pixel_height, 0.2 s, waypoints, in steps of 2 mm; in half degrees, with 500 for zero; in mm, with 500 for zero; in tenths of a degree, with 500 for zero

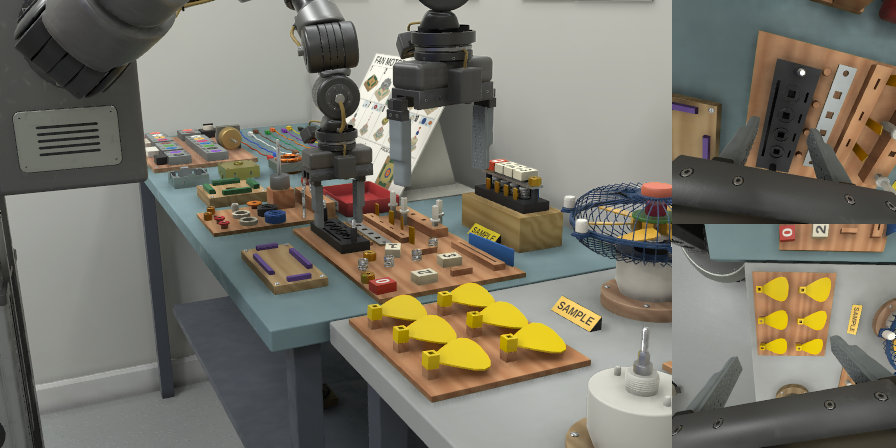R 116 200 901, 0 100 0, 81 0 58, 110. L -8 377 1320, -1 100 0, 93 1 37, 60. Base. Camera 1274, -1 28 96, 100 3 0

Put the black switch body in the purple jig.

L337224442501500499500
